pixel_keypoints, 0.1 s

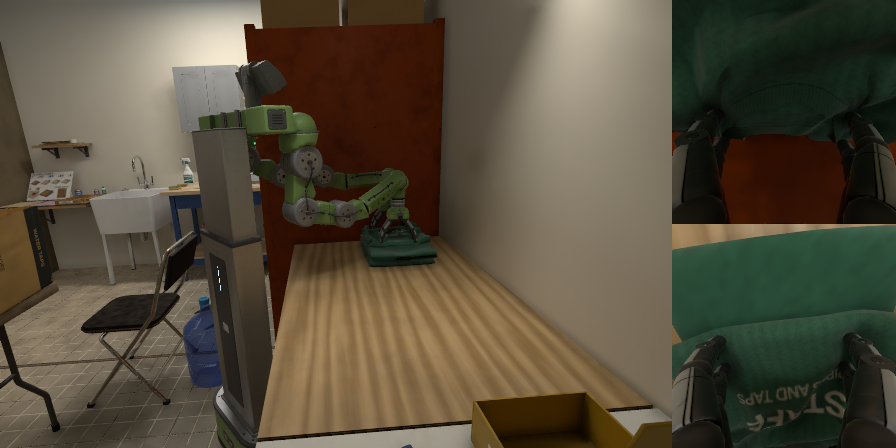R 268 67 1512, 5 97 25, -100 4 2, 126, tips 19 -73 147, 18 74 146, -18 74 146, -18 -74 147. L 256 9 1716, 4 87 48, -100 6 -3, 126, tips 19 74 146, 18 -74 146, -18 -74 146, -18 74 146. Base. Camera 533, -5 -97 -25

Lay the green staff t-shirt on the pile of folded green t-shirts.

R561483494578522494544524494t501500501i500499501m500498501r500501500 L551470500537504500563502500t500497501i500505502m500500500r500499500 B500500500
